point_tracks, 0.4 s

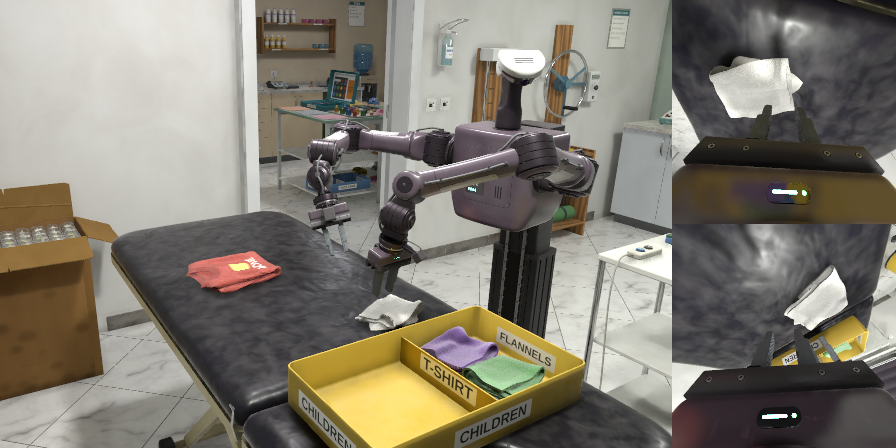R 7 71 1661, 25 95 -17, 97 -25 1, 29. L 119 164 1538, -14 87 47, -79 19 -58, 34. Base. Camera 1576, 2 -95 -31
0: (326.7, 207.2, 1.682)
1: (328.8, 251.0, 1.661)
2: (345.9, 246.6, 1.662)
10: (390.4, 247.4, 1.481)
11: (373.7, 290.4, 1.522)
12: (389.7, 285.1, 1.553)
base: (0.000, 0.000, 0.000)

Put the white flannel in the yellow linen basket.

0: (333.3, 218.7, 1.647)
1: (336.7, 263.6, 1.630)
2: (353.3, 259.2, 1.644)
10: (394.4, 249.7, 1.478)
11: (378.6, 294.0, 1.514)
12: (393.6, 288.1, 1.548)
